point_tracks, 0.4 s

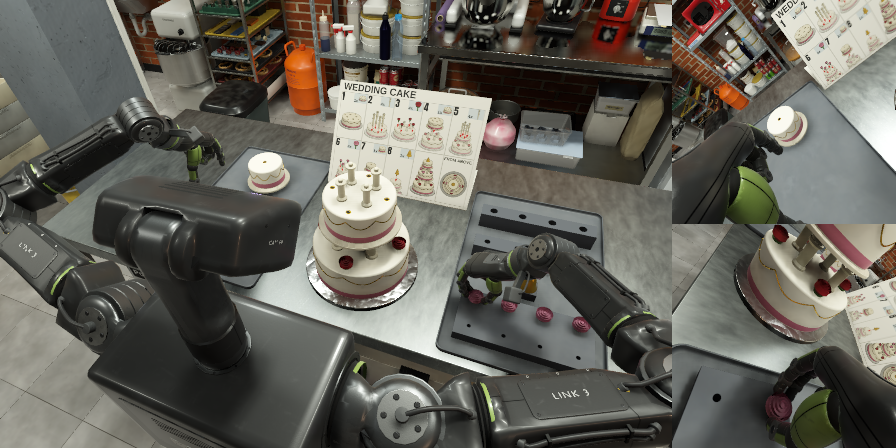R 307 155 919, 8 71 70, -74 -43 52, 24, tips 15 28 124, 23 66 125, 6 66 125, -10 40 60, -21 40 55. L -292 -118 973, 7 71 70, -38 66 -64, 57, tips 15 2 124, 15 -96 126, 6 -44 74, -10 -40 66, -22 -39 59. Base. Camera 826, -7 -71 -70
0: (484.9, 258.5, 0.835)
1: (484.7, 299.2, 0.908)
2: (466.5, 288.9, 0.930)
3: (0.015, 0.028, 0.124)
4: (0.023, 0.066, 0.125)
5: (0.006, 0.066, 0.125)
6: (-0.010, 0.040, 0.060)
7: (-0.021, 0.040, 0.055)
10: (192.9, 126.8, 0.889)
11: (198.9, 182.2, 0.948)
12: (218.1, 162.6, 0.998)
13: (0.015, 0.002, 0.124)
14: (0.015, -0.096, 0.126)
15: (0.006, -0.044, 0.074)
16: (-0.010, -0.040, 0.066)
17: (-0.022, -0.039, 0.059)
base: (0.000, 0.000, 0.000)

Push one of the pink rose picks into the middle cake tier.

0: (485.2, 256.6, 0.831)
1: (481.8, 295.9, 0.908)
2: (469.9, 289.1, 0.923)
3: (0.015, 0.039, 0.122)
4: (0.023, 0.061, 0.124)
5: (0.006, 0.060, 0.123)
6: (-0.010, 0.041, 0.058)
7: (-0.021, 0.040, 0.053)
10: (192.9, 126.8, 0.889)
11: (199.0, 182.2, 0.948)
12: (218.1, 162.6, 0.997)
13: (0.016, 0.002, 0.124)
17: (-0.021, -0.039, 0.059)
